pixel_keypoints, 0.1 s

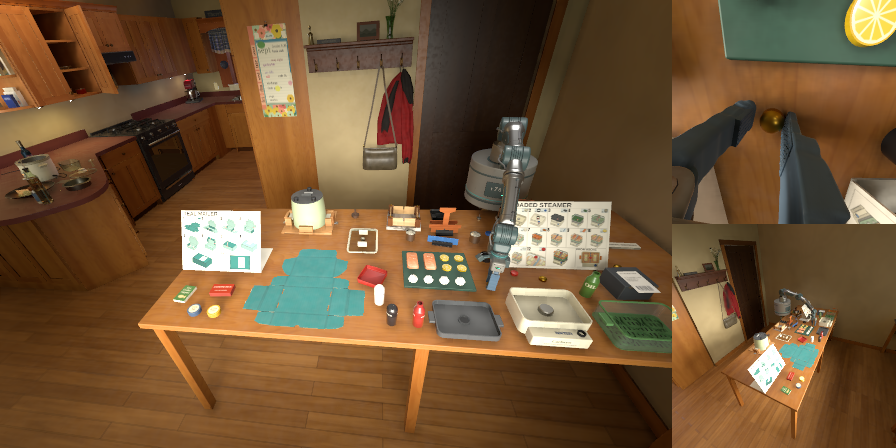R 673 248 1257, 6 84 54, 39 -52 76, 36. Base. Camera 1730, -7 -84 -55

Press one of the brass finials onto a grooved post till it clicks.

R659552500652590500652577500 B500500500
